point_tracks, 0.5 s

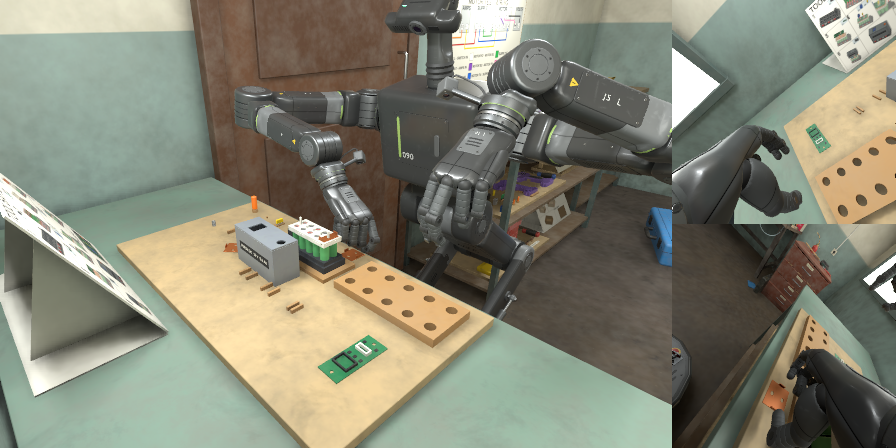R 36 52 894, -7 92 39, 67 33 -66, 29, tips 17 16 107, 16 77 108, 6 44 74, -10 41 66, -21 39 60. L 158 4 582, 1 90 43, 74 -29 60, 53, tips 15 -12 125, 24 -81 126, 6 -81 125, -10 -40 66, -21 -39 59. Base. Camera 468, -1 -90 -43
0: (357.0, 194.4, 0.847)
1: (344.1, 243.4, 0.910)
2: (360.3, 251.9, 0.877)
3: (0.017, 0.016, 0.107)
4: (0.016, 0.077, 0.108)
5: (0.006, 0.044, 0.074)
6: (-0.010, 0.041, 0.066)
7: (-0.021, 0.039, 0.060)
10: (459.5, 141.0, 0.530)
11: (463.6, 218.6, 0.604)
12: (433.0, 234.3, 0.560)
13: (0.015, -0.012, 0.125)
14: (0.024, -0.081, 0.126)
15: (0.006, -0.081, 0.125)
16: (-0.010, -0.040, 0.066)
17: (-0.021, -0.039, 0.059)
base: (0.000, 0.000, 0.000)

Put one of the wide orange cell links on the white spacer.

0: (356.7, 200.8, 0.853)
1: (344.4, 249.3, 0.915)
2: (359.6, 257.5, 0.884)
3: (0.016, 0.019, 0.106)
4: (0.016, 0.074, 0.107)
6: (-0.010, 0.040, 0.066)
10: (459.4, 141.0, 0.530)
11: (463.7, 218.6, 0.604)
12: (432.8, 234.4, 0.560)
13: (0.015, -0.013, 0.125)
17: (-0.021, -0.039, 0.060)
